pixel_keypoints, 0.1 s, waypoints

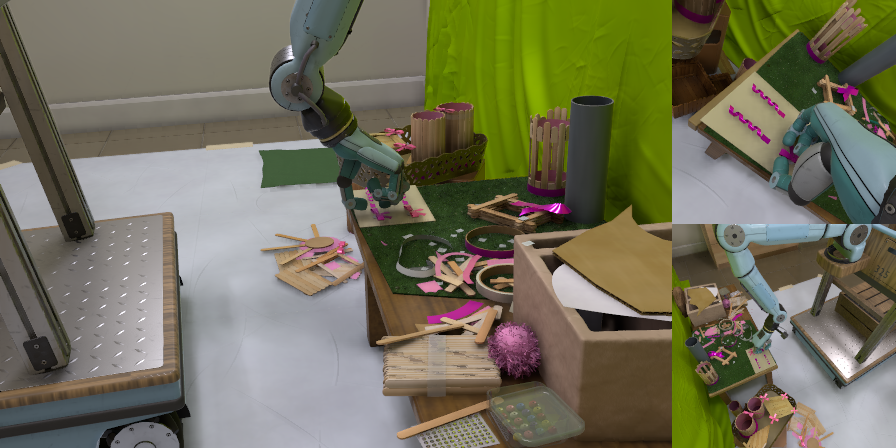R 55 -19 1198, 0 93 38, 98 -8 20, 7, tips 18 31 106, 18 63 107, 7 43 74, -10 40 66, -21 39 60. Camera 458, -5 -92 -39

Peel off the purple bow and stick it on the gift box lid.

R541368499528486499549483500t500499499i500500500m500500500r500500501l500500500
